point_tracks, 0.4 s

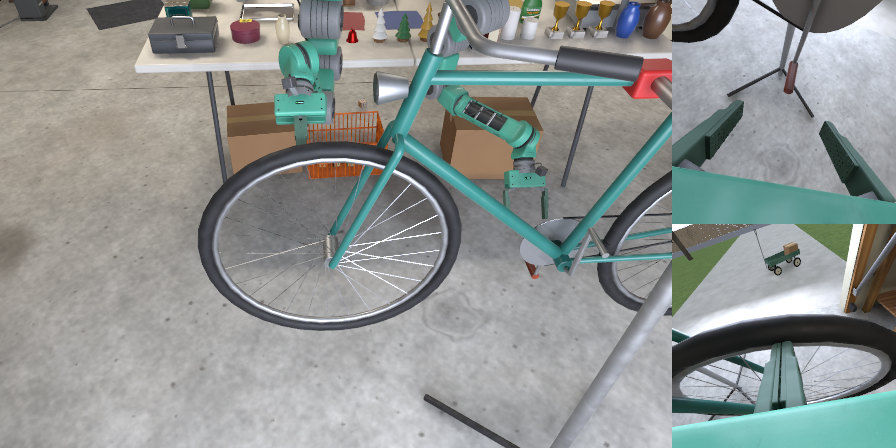R -74 -152 1122, 5 93 -36, -100 4 -4, 0. L 581 -25 1593, 4 100 -1, -100 4 -4, 104. Base. Camera 1700, 0 -73 -69
0: (299.2, 105.1, 1.166)
1: (305.4, 152.3, 1.123)
2: (296.1, 152.6, 1.122)
10: (523.5, 175.6, 1.595)
11: (505.3, 215.6, 1.591)
12: (545.3, 214.0, 1.596)
base: (0.000, 0.000, 0.000)

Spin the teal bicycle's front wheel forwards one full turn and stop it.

0: (253.2, 121.0, 1.181)
1: (257.6, 169.3, 1.142)
2: (248.4, 169.6, 1.142)
10: (523.6, 176.0, 1.593)
11: (505.5, 216.1, 1.589)
12: (545.4, 214.4, 1.594)
